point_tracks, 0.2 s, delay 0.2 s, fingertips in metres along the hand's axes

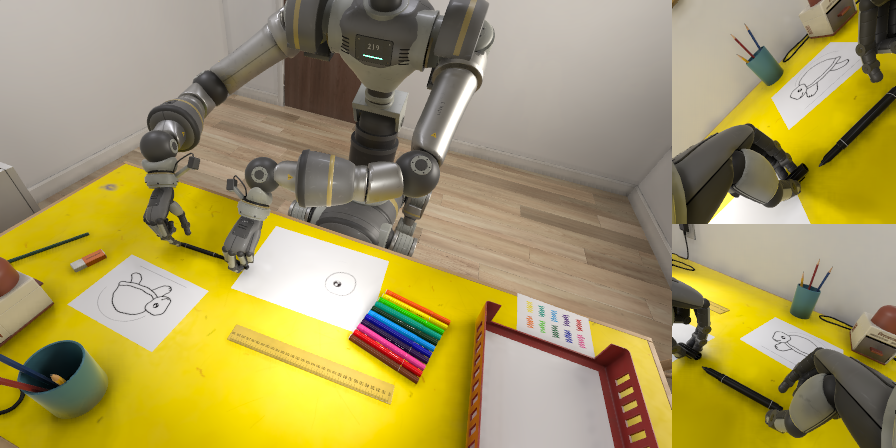R -349 29 756, 31 76 57, -30 65 -70, 13, tips 12 21 105, 13 57 105, 5 37 62, -8 34 56, -18 33 50. L -210 85 728, -9 74 67, 38 -60 71, 7, tips 13 -27 105, 19 -46 105, 5 -47 105, -8 -36 47, -18 -35 43. Camera 1330, 9 -74 -67
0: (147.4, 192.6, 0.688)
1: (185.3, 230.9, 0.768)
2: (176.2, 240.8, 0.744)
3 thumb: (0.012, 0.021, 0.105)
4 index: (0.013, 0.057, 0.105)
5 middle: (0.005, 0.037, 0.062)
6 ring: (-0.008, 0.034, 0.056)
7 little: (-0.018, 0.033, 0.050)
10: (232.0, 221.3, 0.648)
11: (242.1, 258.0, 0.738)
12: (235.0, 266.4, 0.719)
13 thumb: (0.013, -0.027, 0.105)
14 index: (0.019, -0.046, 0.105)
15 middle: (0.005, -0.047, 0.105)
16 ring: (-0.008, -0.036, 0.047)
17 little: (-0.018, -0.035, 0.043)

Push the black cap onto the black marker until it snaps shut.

0: (147.9, 198.1, 0.694)
1: (185.7, 234.9, 0.775)
2: (177.1, 245.0, 0.751)
4 index: (0.012, 0.057, 0.105)
10: (230.0, 219.3, 0.659)
11: (239.0, 256.5, 0.747)
12: (234.2, 262.8, 0.732)
13 thumb: (0.015, -0.038, 0.102)
14 index: (0.019, -0.040, 0.104)
15 middle: (0.005, -0.043, 0.104)
16 ring: (-0.008, -0.036, 0.046)
